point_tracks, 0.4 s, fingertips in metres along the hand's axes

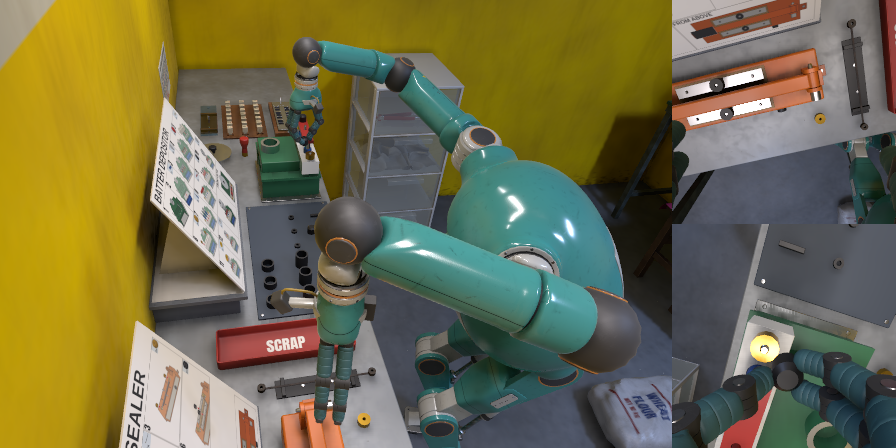R -87 -242 1344, -6 77 63, -84 30 -45, 11, tips 0 -15 145, 12 15 146, -12 12 146. L -2 188 659, -7 77 63, 8 -63 78, 126, tips 0 75 145, 12 -74 147, -12 -74 147. Base. Camera 862, 7 -77 -63
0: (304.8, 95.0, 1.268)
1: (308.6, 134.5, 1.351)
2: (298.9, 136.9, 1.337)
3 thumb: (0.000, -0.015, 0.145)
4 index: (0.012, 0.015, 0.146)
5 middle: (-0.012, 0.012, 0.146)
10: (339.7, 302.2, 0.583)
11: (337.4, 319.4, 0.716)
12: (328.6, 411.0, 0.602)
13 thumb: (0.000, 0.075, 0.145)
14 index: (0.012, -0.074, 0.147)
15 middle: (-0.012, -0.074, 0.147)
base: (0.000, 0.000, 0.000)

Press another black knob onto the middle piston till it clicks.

0: (305.5, 71.1, 1.306)
1: (308.2, 111.6, 1.385)
2: (301.3, 112.1, 1.380)
3 thumb: (0.000, 0.006, 0.135)
4 index: (0.012, -0.005, 0.138)
5 middle: (-0.012, -0.005, 0.139)
10: (339.8, 302.1, 0.583)
11: (337.4, 319.4, 0.716)
12: (328.6, 411.0, 0.602)
